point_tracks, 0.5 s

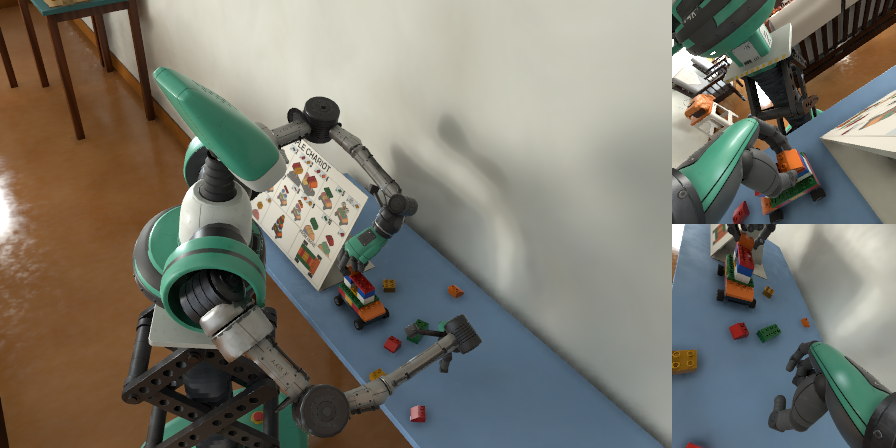R 247 310 1549, -3 79 62, 11 -61 78, 24, tips 16 19 106, 17 74 108, 7 43 74, -10 40 66, -22 40 59. L 45 110 1717, -10 69 71, 86 -29 41, 26, tips 15 -25 124, 23 -66 125, 6 -66 125, -10 -43 56, -22 -42 51. Base. Camera 1285, 3 -78 -63
0: (448.3, 320.5, 1.475)
1: (441.4, 363.7, 1.532)
2: (441.2, 349.2, 1.566)
3: (0.016, 0.019, 0.106)
4: (0.017, 0.074, 0.108)
5: (0.007, 0.043, 0.074)
6: (-0.010, 0.040, 0.066)
7: (-0.022, 0.040, 0.059)
10: (358.4, 234.2, 1.631)
11: (359.9, 263.0, 1.726)
12: (344.6, 268.7, 1.707)
13: (0.015, -0.025, 0.124)
14: (0.023, -0.066, 0.125)
15: (0.006, -0.066, 0.125)
16: (-0.010, -0.043, 0.056)
17: (-0.022, -0.042, 0.051)
base: (0.000, 0.000, 0.000)

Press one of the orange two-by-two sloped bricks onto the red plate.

0: (448.3, 320.5, 1.475)
1: (441.4, 363.7, 1.532)
2: (441.1, 349.2, 1.566)
3: (0.017, 0.020, 0.106)
4: (0.016, 0.075, 0.109)
7: (-0.021, 0.040, 0.059)
10: (358.2, 237.7, 1.639)
11: (357.2, 267.2, 1.731)
12: (347.1, 271.0, 1.718)
13: (0.017, -0.055, 0.114)
14: (0.022, -0.052, 0.121)
15: (0.005, -0.052, 0.120)
17: (-0.021, -0.042, 0.051)
